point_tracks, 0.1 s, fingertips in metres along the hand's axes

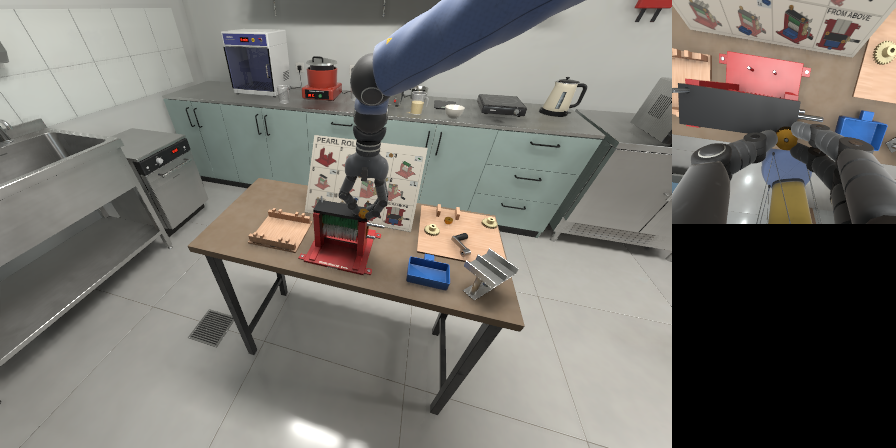R 78 -42 771, 0 77 64, 98 13 -15, 16, tips 0 -20 175, 15 18 176, -15 19 177. Base. Head 2 39. Camera 649, 0 -77 -63
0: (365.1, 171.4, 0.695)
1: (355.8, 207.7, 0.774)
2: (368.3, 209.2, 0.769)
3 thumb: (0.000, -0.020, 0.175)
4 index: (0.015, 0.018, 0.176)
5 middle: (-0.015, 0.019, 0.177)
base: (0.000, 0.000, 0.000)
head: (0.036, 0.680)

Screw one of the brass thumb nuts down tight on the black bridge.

0: (365.5, 171.7, 0.695)
1: (359.4, 207.5, 0.776)
2: (365.6, 210.0, 0.767)
3 thumb: (0.000, 0.005, 0.163)
4 index: (0.015, 0.001, 0.170)
5 middle: (-0.015, 0.001, 0.170)
